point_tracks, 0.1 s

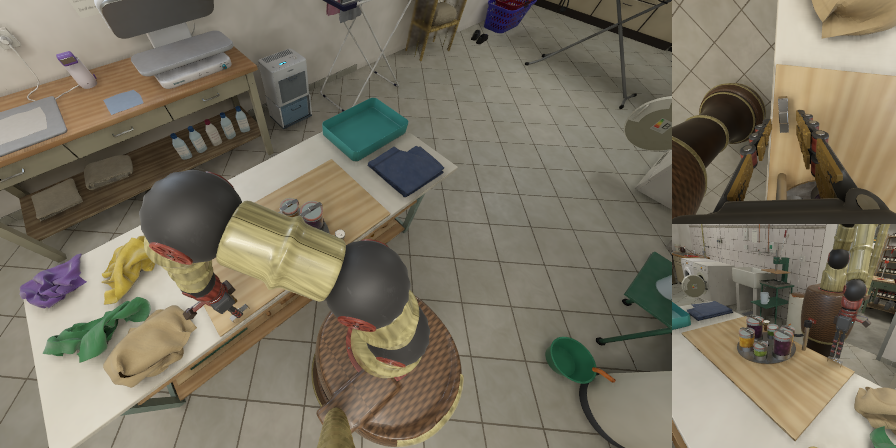R -347 288 893, 0 52 85, -72 -59 36, 40. Camera 1003, 0 -52 -85
0: (220.0, 297.5, 0.791)
1: (238.4, 313.7, 0.882)
2: (228.1, 301.2, 0.904)

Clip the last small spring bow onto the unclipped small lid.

0: (221.4, 299.1, 0.802)
1: (239.3, 314.9, 0.894)
2: (229.1, 302.6, 0.915)
